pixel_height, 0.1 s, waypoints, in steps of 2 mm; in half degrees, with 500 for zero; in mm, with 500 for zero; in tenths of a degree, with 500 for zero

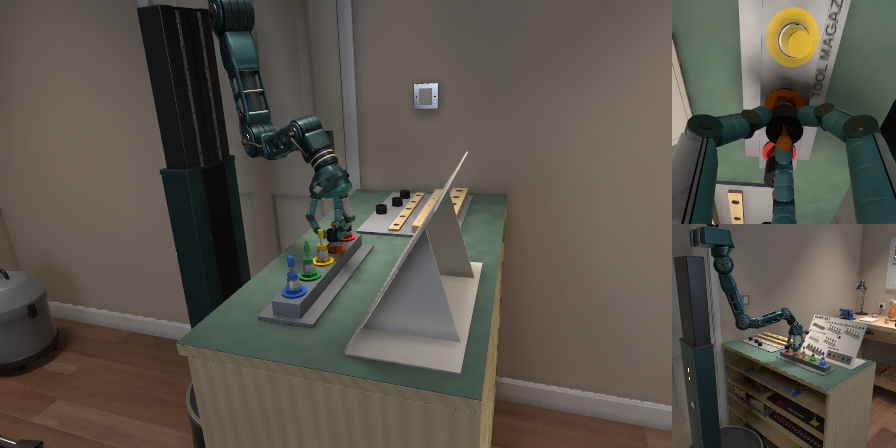R -30 382 1036, 0 100 0, -70 0 71, 29, tips 0 -22 152, 20 11 152, -20 12 152. Base. Camera 1332, -2 33 94, 100 7 0

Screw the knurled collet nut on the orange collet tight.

R333229476500497500501t500499500i501500500m499500500 B500500500
